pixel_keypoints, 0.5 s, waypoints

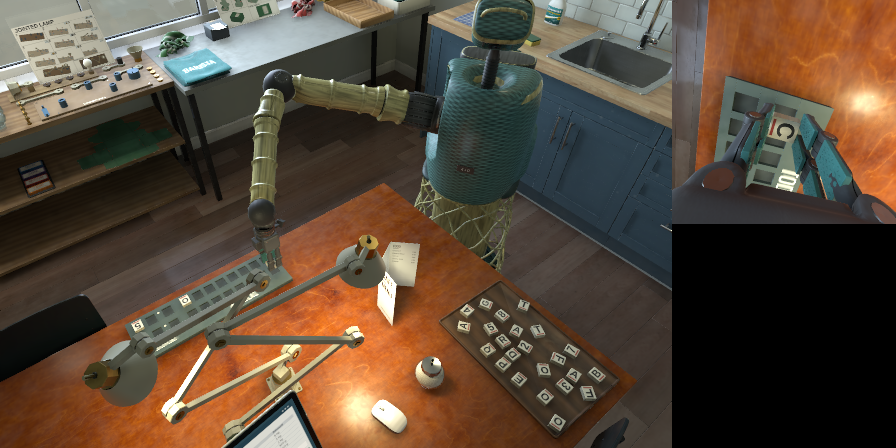R -224 126 1623, 3 70 71, 59 56 -58, 35. Base. Camera 1301, -3 -71 -71

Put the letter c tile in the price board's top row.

R430518502432548499438559504 B500500500
